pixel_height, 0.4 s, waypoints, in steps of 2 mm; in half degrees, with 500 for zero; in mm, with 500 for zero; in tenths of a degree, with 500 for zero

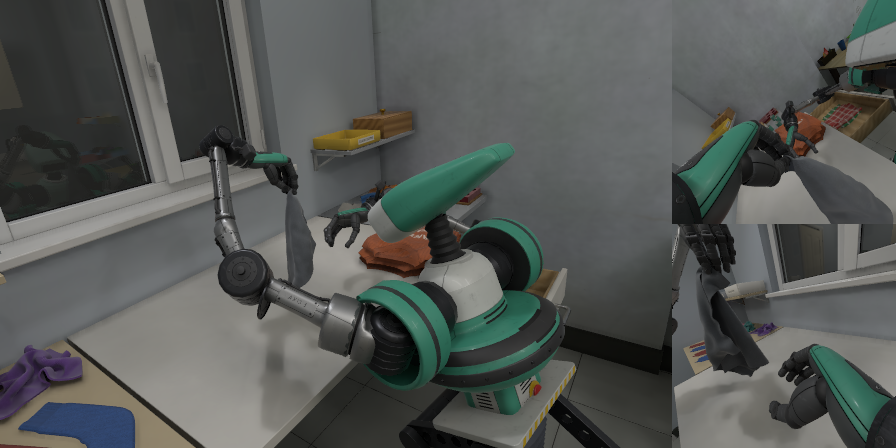R -34 474 1129, -33 61 -72, -94 -20 26, 38, tips 15 21 124, 21 73 126, 4 74 125, -12 74 122, -27 76 109. L -148 276 1016, 23 95 19, -75 30 -59, 0, tips 15 -52 120, 22 -57 125, 5 -50 123, -13 -50 122, -28 -52 110. Base. Camera 1442, -3 35 94, 100 9 0

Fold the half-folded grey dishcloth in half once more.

R330238494496482494494t500502500i499498500m500498500r500499500l500498500 L286191584500509500500t503485491i498516493m500503499r500500500l500500500 B500500500
